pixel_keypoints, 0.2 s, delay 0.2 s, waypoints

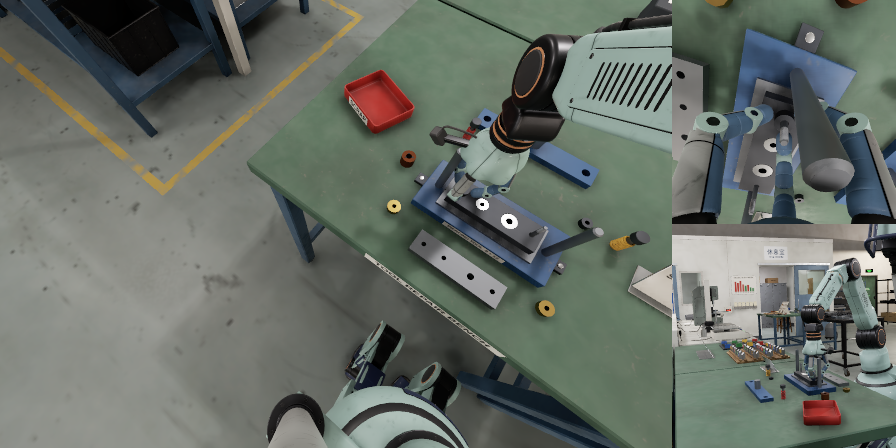R 244 -67 540, 0 37 93, 76 -60 24, 26, tips 0 -21 145, 18 10 145, -19 11 145. Base. Camera 534, 0 -36 -93

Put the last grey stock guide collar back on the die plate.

R704391466653463470667436476t500498501i502501501m499500500 B500500500
